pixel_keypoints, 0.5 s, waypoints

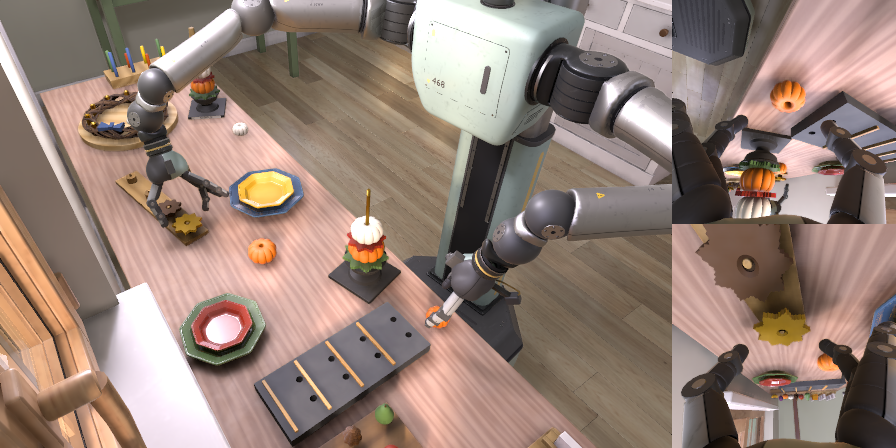R -359 -28 1167, 28 91 30, 83 -38 40, 83, tips 0 -52 145, 23 99 132, 0 49 147, -23 102 129. L 207 152 974, -37 53 76, -45 62 -65, 86, tips 0 53 145, 23 -103 129, 0 -50 147, -23 -102 129. Base. Camera 839, -1 -73 -68

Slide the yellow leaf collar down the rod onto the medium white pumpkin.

R332424514330505514370481513t500500500i500504496m500499500r500500500 L638571500593644498611584502t500500500i500500500m500500500r500500500 B500500500
